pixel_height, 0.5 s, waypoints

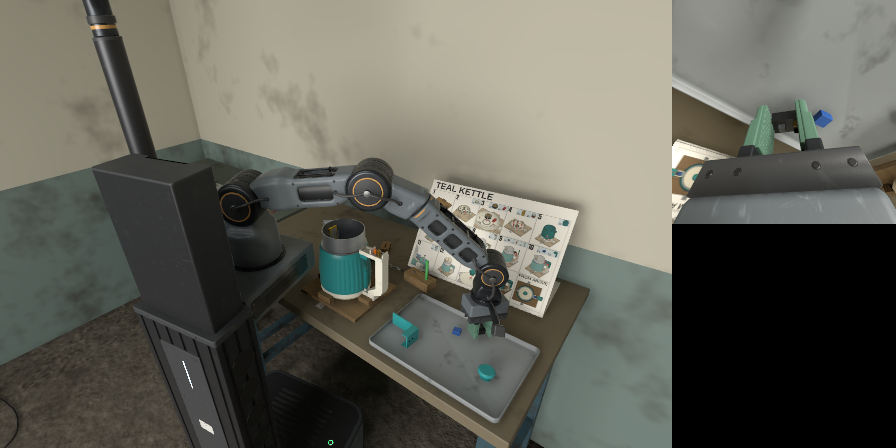R 327 702 704, 0 100 0, -99 0 -12, 29. Base. Camera 736, -3 47 88, 100 6 0

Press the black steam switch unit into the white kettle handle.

R484337029500475500496 B500500500
